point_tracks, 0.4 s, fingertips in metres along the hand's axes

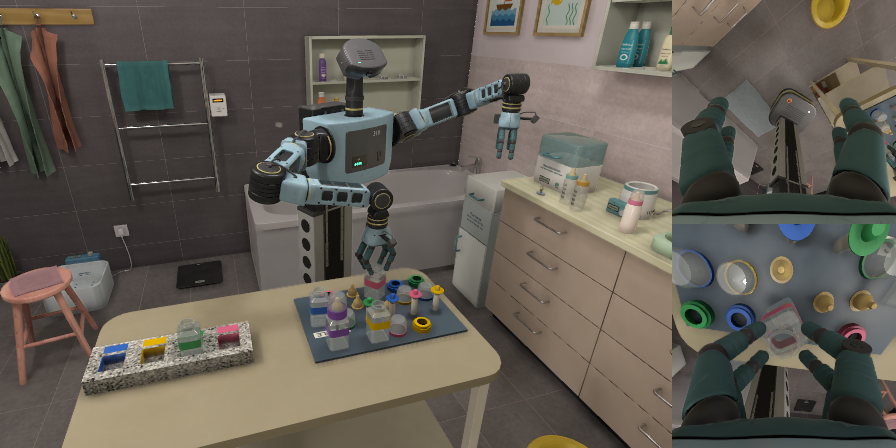R 117 125 1252, 0 91 42, -89 19 -41, 35, tips 19 -26 131, 19 26 131, -19 25 131, -19 -26 131. L 584 -255 1462, 0 91 42, -30 40 -86, 112, tips 19 66 131, 19 -66 131, -19 -66 131, -19 66 131. Base. Camera 757, 0 -91 -42
0: (376.1, 228.5, 1.201)
1: (382.3, 262.8, 1.263)
2: (366.5, 267.1, 1.240)
3 thumb: (0.019, -0.026, 0.131)
4 index: (0.019, 0.026, 0.131)
5 middle: (-0.019, 0.025, 0.131)
6 ring: (-0.019, -0.026, 0.131)
10: (509.1, 114.4, 1.411)
11: (504.0, 154.5, 1.405)
12: (502.4, 144.9, 1.519)
13 thumb: (0.019, 0.066, 0.131)
14 index: (0.019, -0.066, 0.131)
15 middle: (-0.019, -0.066, 0.131)
16 ring: (-0.019, 0.066, 0.131)
base: (0.000, 0.000, 0.000)

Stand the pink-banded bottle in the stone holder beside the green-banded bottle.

0: (376.4, 228.5, 1.201)
1: (381.7, 263.0, 1.262)
2: (367.9, 266.7, 1.242)
3 thumb: (0.019, -0.021, 0.131)
4 index: (0.019, 0.020, 0.131)
5 middle: (-0.019, 0.020, 0.131)
6 ring: (-0.019, -0.021, 0.131)
10: (509.2, 114.5, 1.411)
11: (504.1, 154.5, 1.405)
12: (502.5, 144.9, 1.519)
